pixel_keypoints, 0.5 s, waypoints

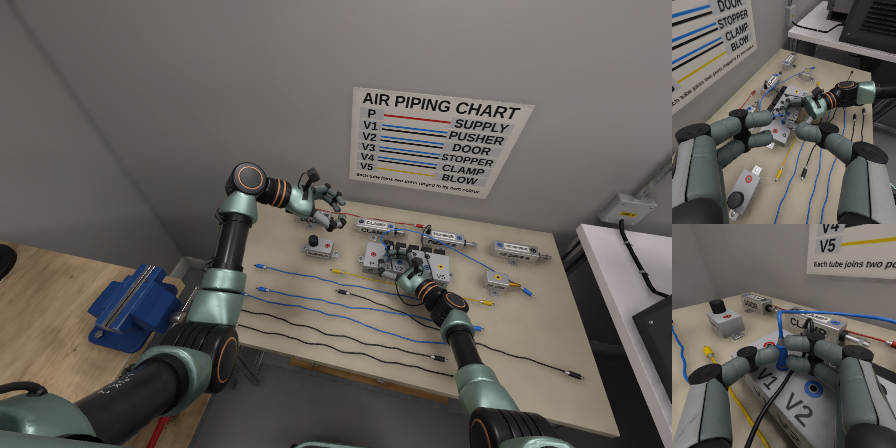R 150 91 862, -52 -51 68, 84 -42 34, 5, tips 0 -13 130, 12 8 131, -12 9 131. L 18 -28 695, 85 22 47, 17 74 -65, 22, tips 0 20 129, 12 -19 131, -12 -19 131. Base. Camera 769, 0 -66 -75

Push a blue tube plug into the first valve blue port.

R580575473548538477553534474t500518486i500485490m500485490 L461462496508493493505471500t500500500i500500500m500500500 B500500500
